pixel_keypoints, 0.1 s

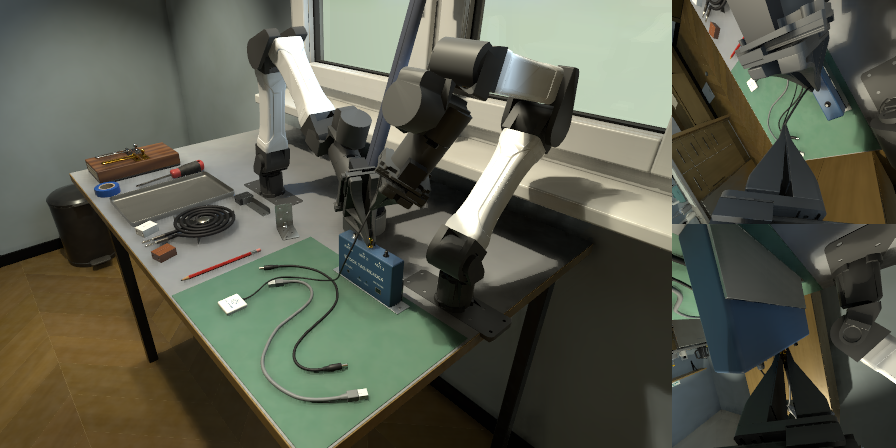R 60 28 778, 27 75 -61, 96 -15 23, 8. L 60 -32 693, -51 73 45, 85 50 14, 0. Camera 513, -1 -87 -49

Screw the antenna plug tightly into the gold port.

R530449504526522504539522496 L582376500542473500532464500
